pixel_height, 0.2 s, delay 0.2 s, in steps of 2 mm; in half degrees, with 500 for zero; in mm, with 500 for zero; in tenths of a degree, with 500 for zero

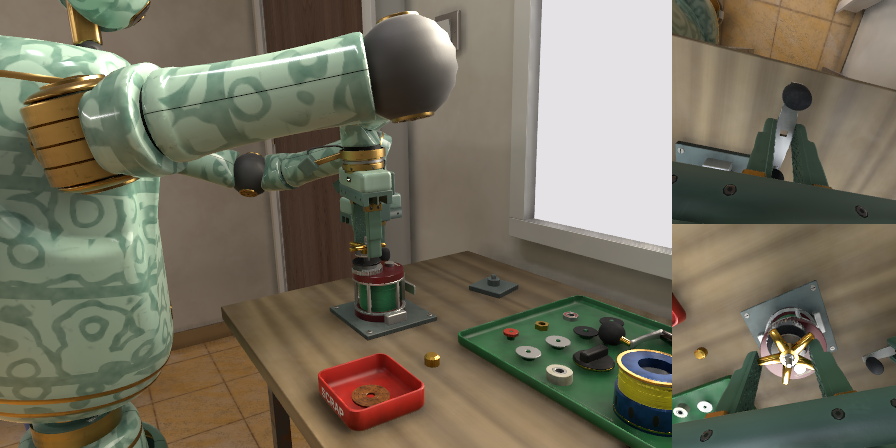R 37 217 753, 1 100 0, -29 0 96, 49. L 55 290 924, -1 100 0, 89 1 45, 17. Base. Camera 1146, -1 23 97, 100 6 0

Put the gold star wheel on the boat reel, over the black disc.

R366248461500500500517 L372255428500500500483 B500500500
